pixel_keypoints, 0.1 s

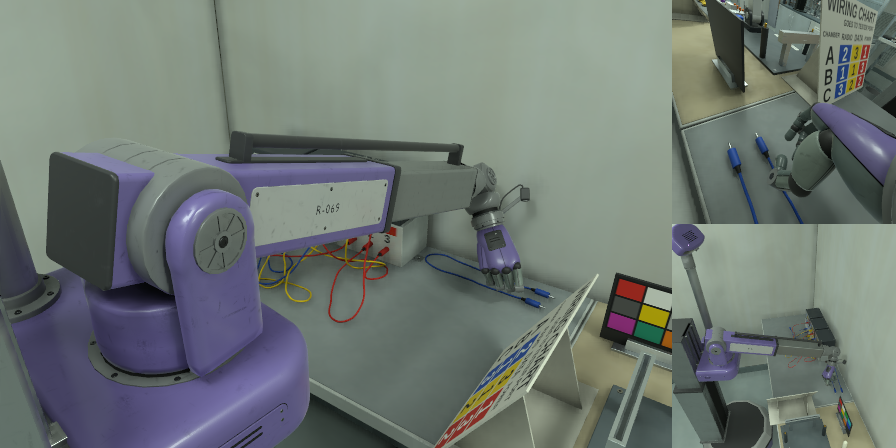R 367 129 1099, 38 80 46, -7 52 -85, 9, tips 17 28 103, 18 67 105, 6 36 86, -8 31 78, -18 32 70. Base. Camera 1423, -2 -89 -46

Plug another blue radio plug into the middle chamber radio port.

R672534504685597500688608505t499501500i500500500m500499500r500500499l500500500
